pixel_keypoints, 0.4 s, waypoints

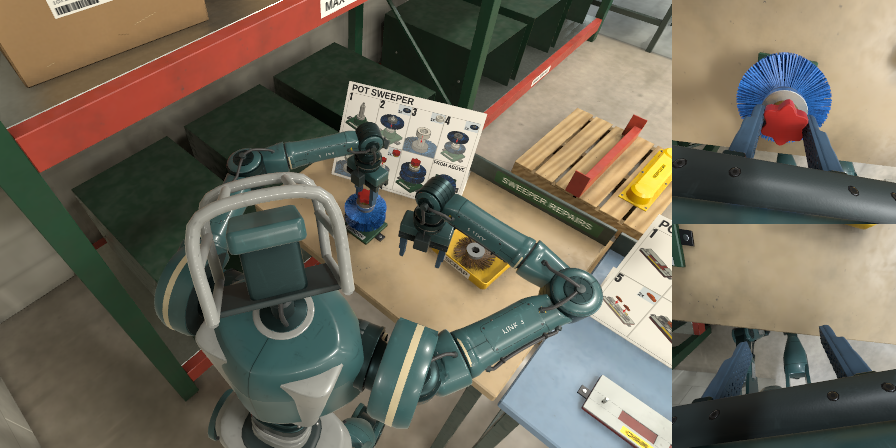R 198 75 1058, 1 63 78, 92 31 -26, 76. L 83 -77 1252, 1 63 78, 67 57 -47, 42. Base. Camera 1064, -2 -63 -78

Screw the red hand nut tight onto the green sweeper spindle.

R590498501564537501603556501 L530411500534467500524449500 B500500500
